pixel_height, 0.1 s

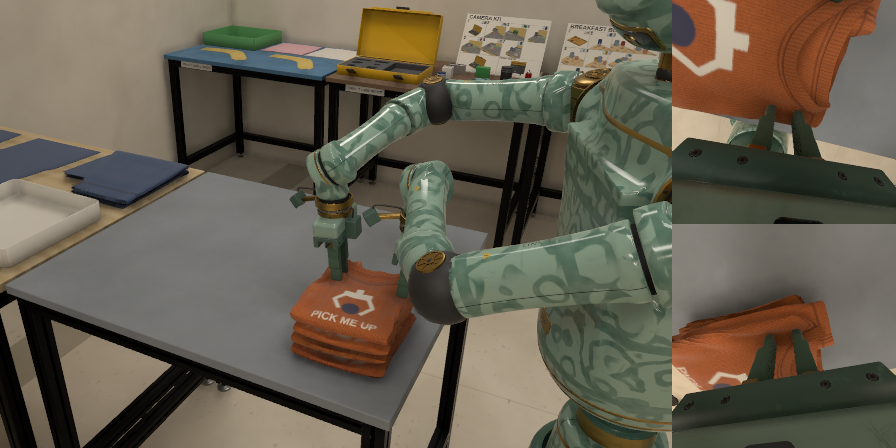R 23 599 979, 10 99 -4, 37 0 93, 22. L 144 601 930, -9 99 4, 36 0 93, 22. Base. Camera 686, 1 45 89, 100 -3 0

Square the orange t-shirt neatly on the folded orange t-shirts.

R339269087 L404286084 B500500500
